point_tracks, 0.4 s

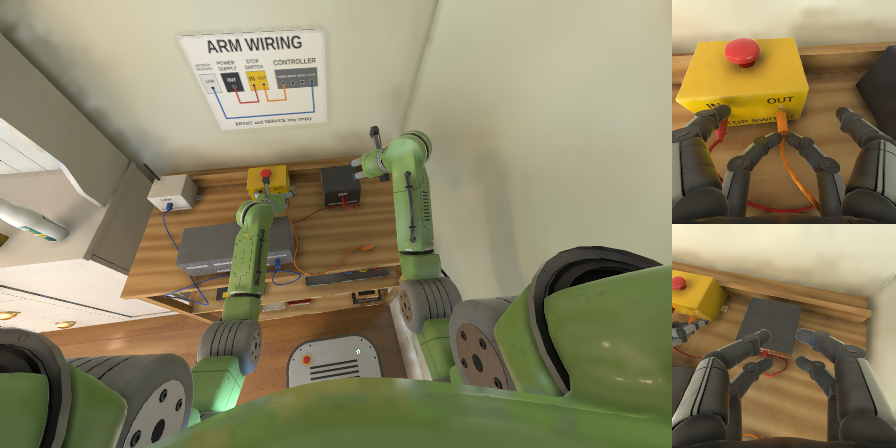R 88 -181 713, -26 -12 96, 92 -33 21, 27, tips 18 -21 147, 18 21 147, -18 21 147, -18 -21 146. L -217 -103 842, 0 -34 94, 100 0 0, 116, tips 18 66 146, 18 -66 144, -18 -9 147, -18 9 147. Base. Camera 721, 0 -53 -84
0: (379.7, 161.0, 0.598)
1: (356.0, 168.3, 0.708)
2: (369.1, 164.3, 0.718)
3: (0.018, -0.021, 0.147)
4: (0.018, 0.021, 0.147)
5: (-0.018, 0.021, 0.147)
6: (-0.018, -0.021, 0.146)
10: (268.3, 203.8, 0.729)
11: (295.5, 195.7, 0.842)
12: (259.3, 195.6, 0.842)
13: (0.018, 0.066, 0.146)
14: (0.018, -0.066, 0.144)
15: (-0.018, -0.009, 0.147)
16: (-0.018, 0.009, 0.147)
base: (0.000, 0.000, 0.000)

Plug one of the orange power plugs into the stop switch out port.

0: (379.6, 160.9, 0.599)
1: (355.9, 168.3, 0.709)
2: (369.1, 164.2, 0.719)
6: (-0.018, -0.021, 0.147)
10: (268.5, 202.2, 0.733)
11: (296.6, 194.2, 0.846)
12: (258.4, 194.1, 0.846)
13: (0.018, 0.071, 0.146)
14: (0.018, -0.070, 0.144)
15: (-0.018, -0.008, 0.146)
16: (-0.018, 0.007, 0.146)
